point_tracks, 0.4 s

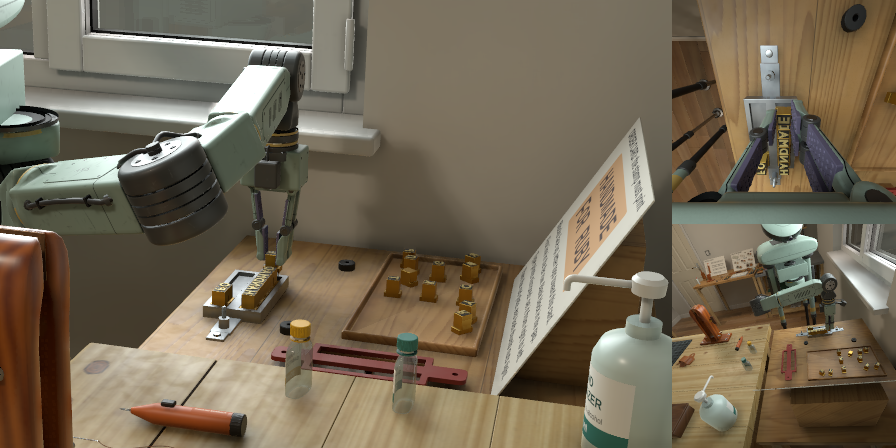R -89 34 1579, -3 95 31, 97 10 -20, 18. Base. Camera 585, 4 -95 -31
0: (273.8, 164.5, 1.542)
1: (259.4, 245.4, 1.583)
2: (285.1, 248.2, 1.576)
base: (0.000, 0.000, 0.000)

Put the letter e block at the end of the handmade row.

0: (273.9, 175.8, 1.547)
1: (261.0, 256.2, 1.588)
2: (284.0, 258.8, 1.581)
